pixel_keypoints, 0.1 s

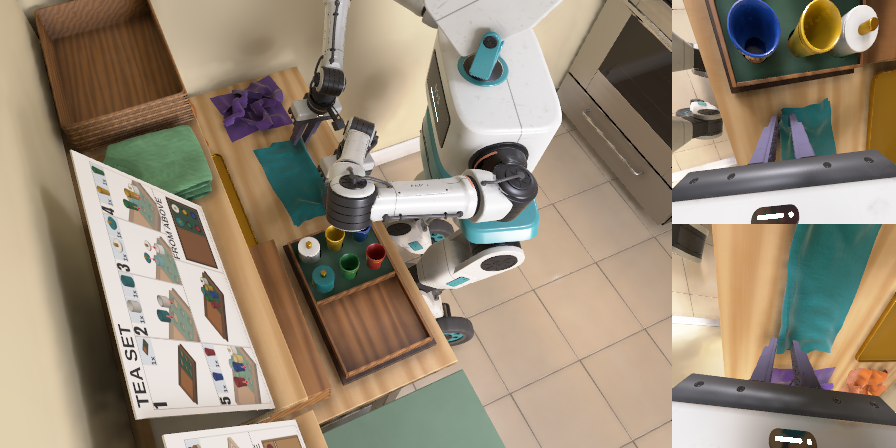R -102 -241 1509, -34 39 86, -86 24 -45, 26. L -10 -61 1410, -24 56 79, -88 21 -42, 22. Base. Camera 1230, 3 -49 -87

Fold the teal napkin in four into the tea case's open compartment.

R476330490473362493456368491 L507415489488461491505456492 B500500500
